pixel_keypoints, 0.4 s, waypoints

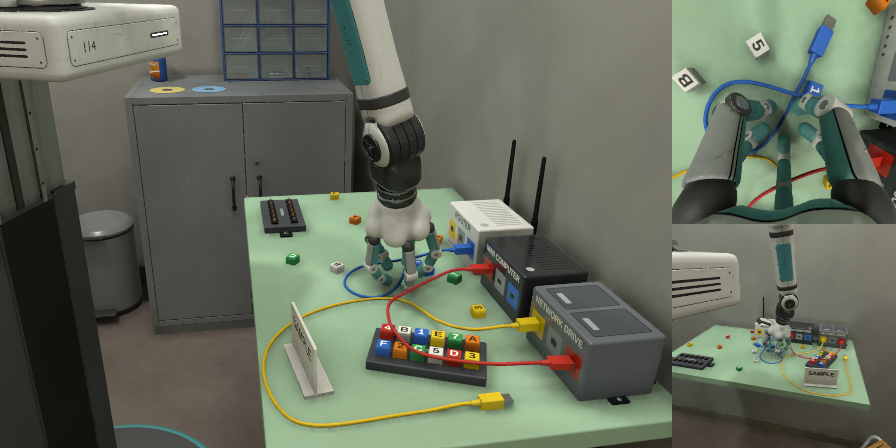R 108 76 985, 11 78 62, 74 35 -57, 39, tips 0 -28 147, 26 -8 147, 16 22 147, -16 22 147, -26 -8 147. Base. Camera 472, 1 -92 -39

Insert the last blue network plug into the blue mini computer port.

R560485498554564491572576504t500513500i488504500m492490500r507489500l512504500 B500500500
